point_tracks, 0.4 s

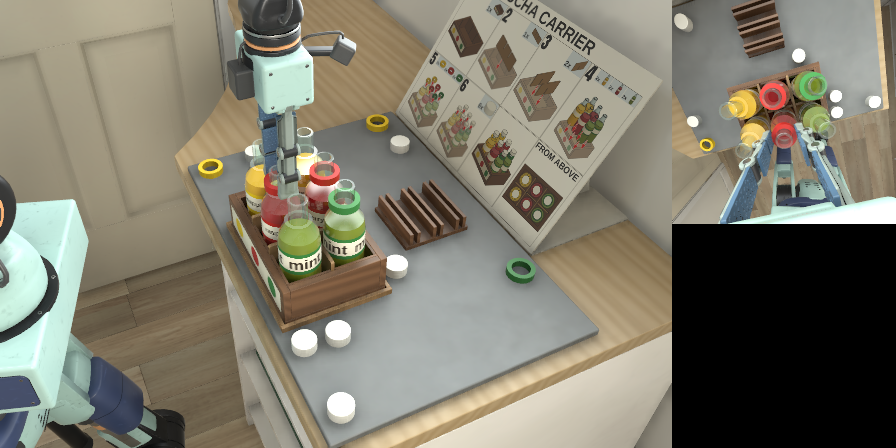R -72 -68 885, -1 73 68, 43 62 -66, 39. Base. Camera 738, 0 -73 -68
0: (274.4, 90.2, 0.803)
1: (270.8, 157.9, 0.904)
2: (287.7, 183.8, 0.865)
base: (0.000, 0.000, 0.000)

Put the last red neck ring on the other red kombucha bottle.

0: (274.5, 94.8, 0.807)
1: (272.4, 163.7, 0.905)
2: (286.4, 185.4, 0.872)
